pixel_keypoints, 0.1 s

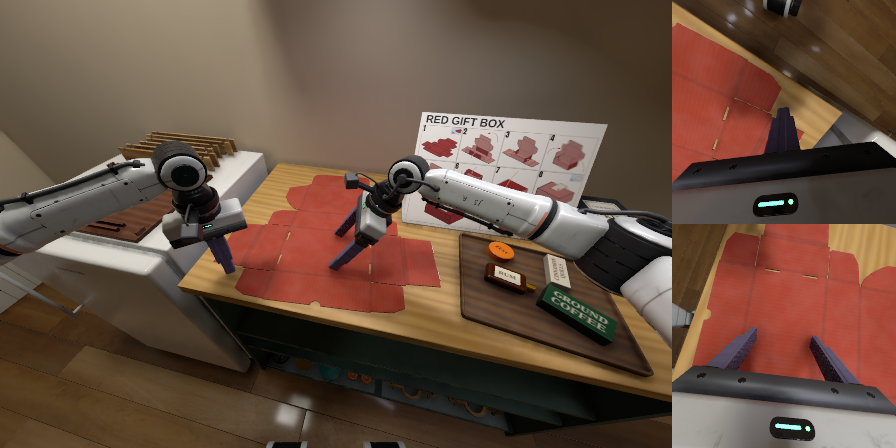R 5 61 573, -49 58 64, 13 -68 72, 100. L -248 98 520, -4 72 69, -88 30 -36, 0. Base. Head 0 43. Camera 458, 0 -73 -69

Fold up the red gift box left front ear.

R527499519498567518504514516 L380517527390572520402566525 B500500500
